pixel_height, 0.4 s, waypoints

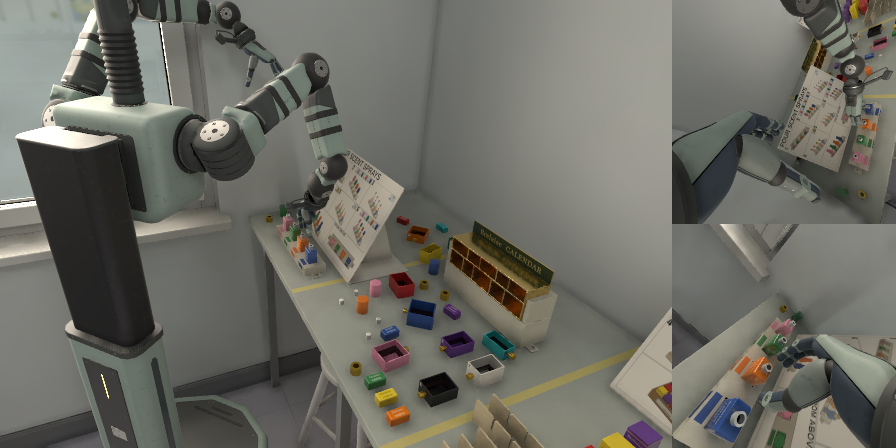R -73 608 1144, 0 100 -1, -33 1 94, 48, tips 13 9 105, 20 69 105, 6 70 105, -8 33 55. L -199 234 1315, 0 100 -1, -99 0 10, 81, tips 13 10 103, 18 -89 104, 3 -89 105, -11 -90 102. Base. Camera 708, 1 46 89, 100 -2 0

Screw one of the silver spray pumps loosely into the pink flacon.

R305228100500500500501t500500500i500499500m500500500r500500500 L264083475500499500500 B505499428
